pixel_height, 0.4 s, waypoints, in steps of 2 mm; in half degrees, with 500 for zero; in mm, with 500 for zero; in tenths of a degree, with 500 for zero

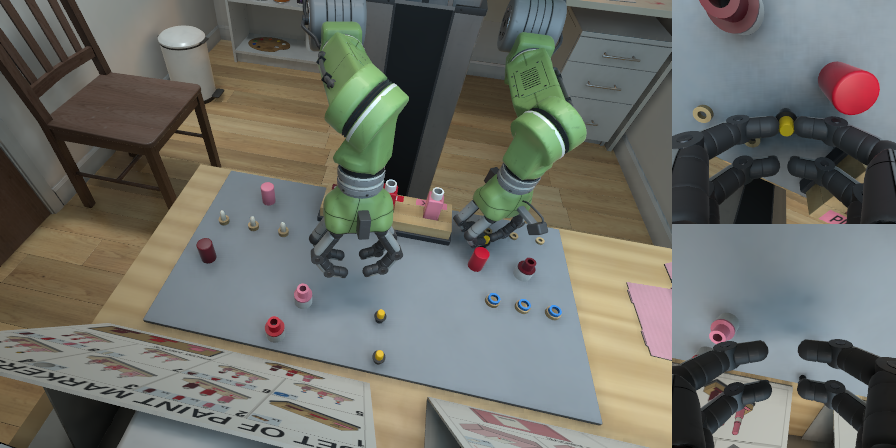R 48 488 335, 1 98 -18, 100 1 10, 22, tips 19 -19 131, 18 19 131, -18 19 131, -18 -18 130. L 301 561 469, -3 100 8, -94 0 -35, 10, tips 19 14 130, 18 -11 130, -18 -11 130, -18 11 130. Base. Camera 1326, 3 76 65, 100 -4 0

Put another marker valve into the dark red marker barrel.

R383313401491518499499t500500500i500500500m500500500r500500499 L479234383501499500490t500499500i500503499m500503499r500497499 B500500500
